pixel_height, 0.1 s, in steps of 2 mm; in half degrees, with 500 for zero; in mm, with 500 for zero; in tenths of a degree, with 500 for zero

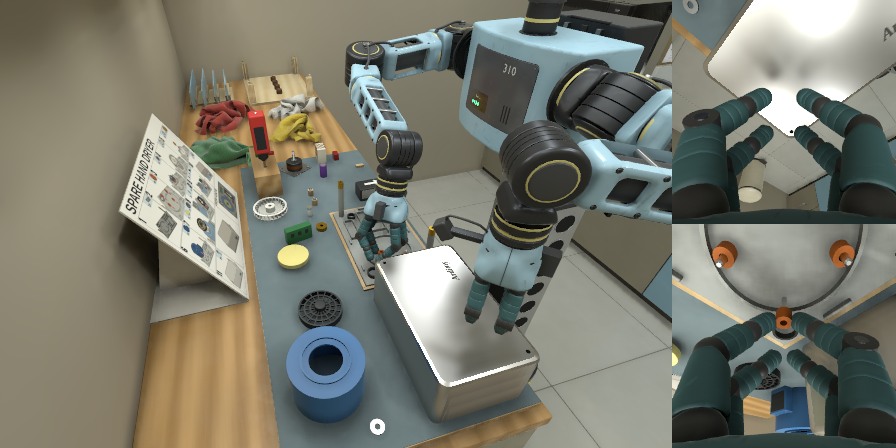R 73 517 557, -15 95 -27, 87 0 -49, 10, tips 18 -13 132, 19 13 131, -19 10 131, -19 -10 130. L 194 397 311, 0 100 0, 50 0 87, 19, tips 19 18 131, 19 -18 131, -19 -17 131, -19 17 131. Base. Camera 1440, -2 62 79, 100 3 0

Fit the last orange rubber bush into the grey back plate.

R377254458500500500496t500502499i500497499m500500500r500501501 L488309521500500500499t500500500i500500500m500500500r500500500 B500500500
